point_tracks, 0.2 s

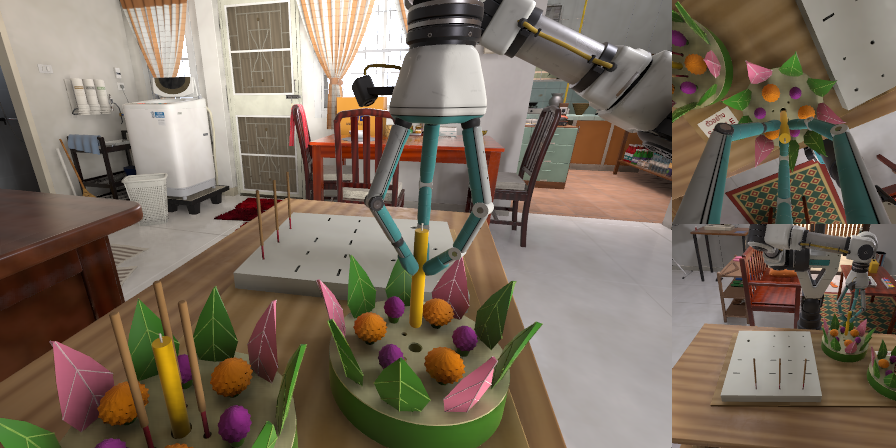R 91 41 358, 1 93 35, 95 -12 30, 8, tips 0 -11 198, 10 6 199, -6 4 199. Camera 1105, 0 -94 -35
0: (431.7, 146.1, 0.316)
1: (410.0, 263.4, 0.354)
2: (432.7, 259.3, 0.363)
3: (0.000, -0.011, 0.198)
4: (0.010, 0.006, 0.199)
5: (-0.006, 0.004, 0.199)

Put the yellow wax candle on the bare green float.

0: (431.3, 166.4, 0.322)
1: (409.7, 279.8, 0.360)
2: (431.6, 275.6, 0.368)
3: (0.000, 0.003, 0.193)
4: (-0.010, -0.007, 0.190)
5: (0.012, -0.007, 0.190)
